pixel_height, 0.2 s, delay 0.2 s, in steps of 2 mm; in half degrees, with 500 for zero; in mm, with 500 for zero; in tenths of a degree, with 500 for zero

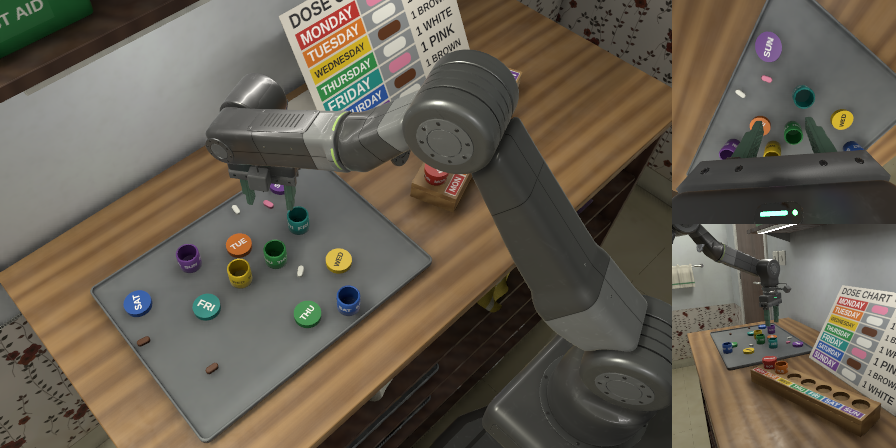R -128 907 706, 1 100 0, 98 0 -19, 60. Base. Camera 1856, -1 81 58, 100 2 0

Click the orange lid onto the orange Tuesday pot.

R234219463500493500500 B500500500
